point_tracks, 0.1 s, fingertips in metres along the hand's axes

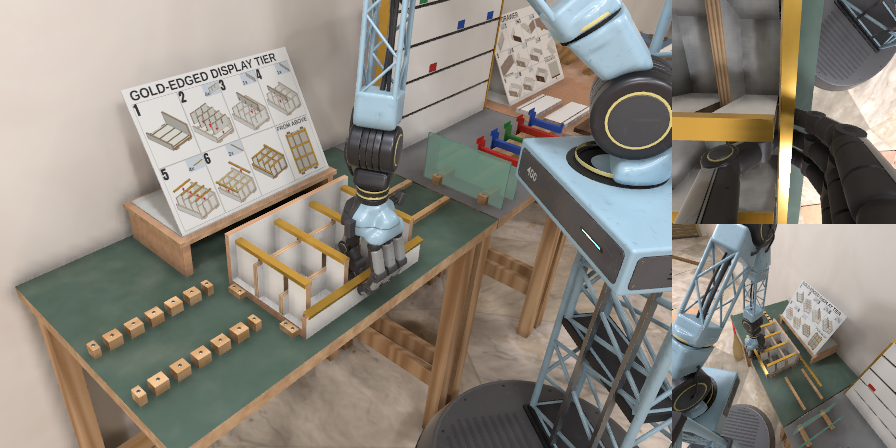R 62 100 1165, -2 84 54, 72 39 -58, 5, tips 0 -15 174, 30 13 177, 0 14 177, -30 14 177. Base. Camera 768, 3 -84 -55
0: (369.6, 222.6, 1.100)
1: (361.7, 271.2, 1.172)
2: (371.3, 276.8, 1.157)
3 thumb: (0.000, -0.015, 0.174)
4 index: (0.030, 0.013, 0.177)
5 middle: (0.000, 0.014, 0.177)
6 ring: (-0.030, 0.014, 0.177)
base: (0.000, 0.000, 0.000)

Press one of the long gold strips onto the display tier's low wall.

0: (368.5, 220.0, 1.092)
1: (361.5, 269.6, 1.163)
2: (369.2, 274.1, 1.152)
3 thumb: (0.000, 0.021, 0.152)
4 index: (0.030, -0.006, 0.169)
5 middle: (0.000, -0.005, 0.168)
6 ring: (-0.030, -0.004, 0.169)
